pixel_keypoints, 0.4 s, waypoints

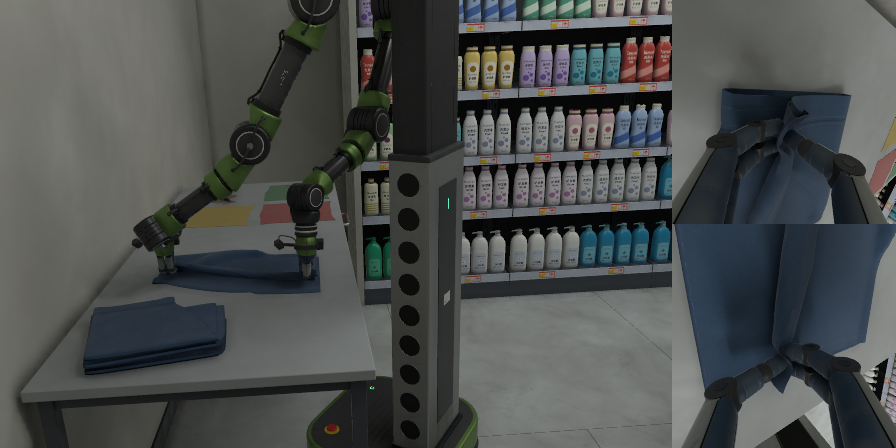R -83 134 1662, -4 68 73, -7 -73 68, 0, tips 0 -5 141, 12 9 145, -12 10 145. L -484 124 1742, -3 68 73, -7 -73 68, 0, tips 0 7 142, 12 -9 144, -12 -9 145. Base. Camera 1452, -4 -95 -30

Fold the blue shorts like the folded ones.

R469528498470583489469557507t500471504i500523501m500523501 L327520498335548507334573490t500527504i500477502m500477502 B500500500
